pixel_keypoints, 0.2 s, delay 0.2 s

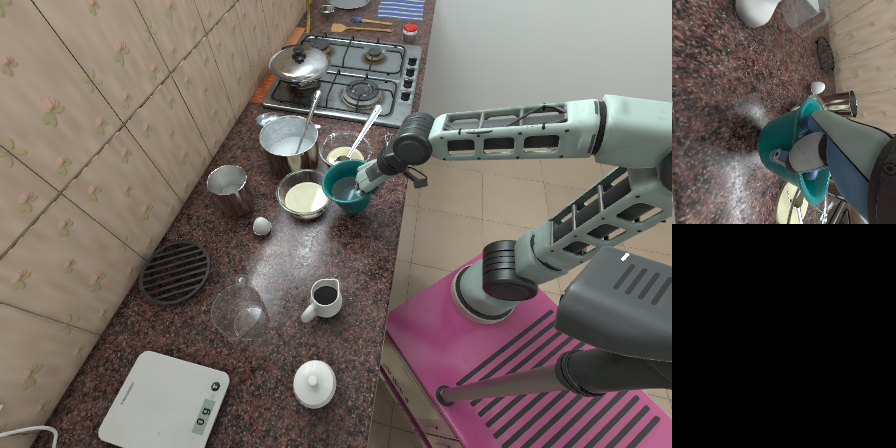R 95 -92 796, 14 14 98, -91 40 7, 0, tips 18 39 103, 19 52 103, 3 41 93, -9 34 86, -15 29 72. Camera 742, -1 -53 -85

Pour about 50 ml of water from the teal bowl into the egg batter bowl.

R522421489534439485527444488t492529481i499487495m502491493r500500499l500501501
